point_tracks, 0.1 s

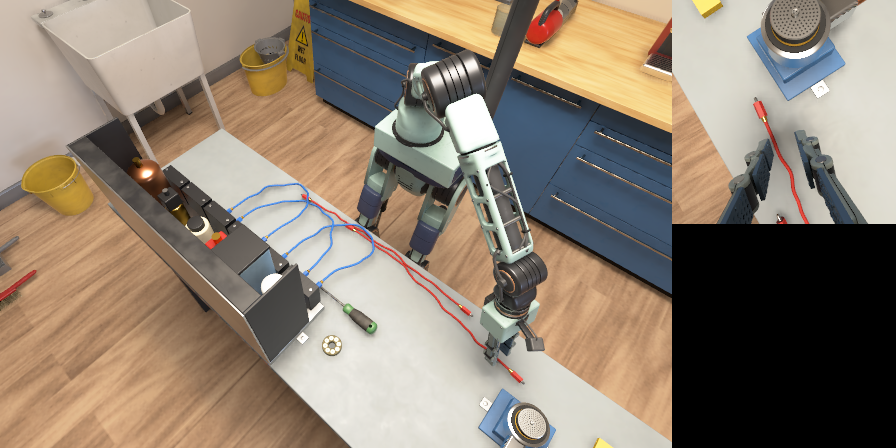R 370 290 884, 15 72 67, -86 43 -28, 32. Base. Camera 976, -2 -57 -82
0: (505.5, 321.6, 0.803)
1: (506.1, 344.9, 0.891)
2: (489.1, 356.8, 0.877)
base: (0.000, 0.000, 0.000)

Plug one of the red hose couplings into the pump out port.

0: (523.0, 334.2, 0.796)
1: (522.2, 355.5, 0.885)
2: (506.8, 369.2, 0.869)
